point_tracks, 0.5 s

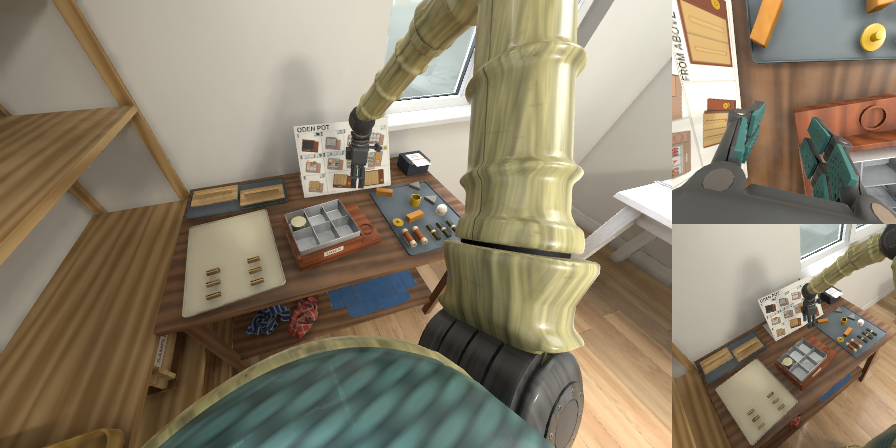R 84 -179 895, -1 70 71, -3 71 -70, 57. Head -33 46. Camera 650, 0 -70 -72
0: (358.4, 150.3, 0.810)
1: (355.6, 172.9, 0.922)
2: (356.3, 184.0, 0.868)
head: (-0.570, 0.798)

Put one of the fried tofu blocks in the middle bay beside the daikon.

0: (378.0, 144.8, 0.867)
1: (374.6, 166.7, 0.980)
2: (373.4, 176.6, 0.927)
head: (-0.568, 0.798)
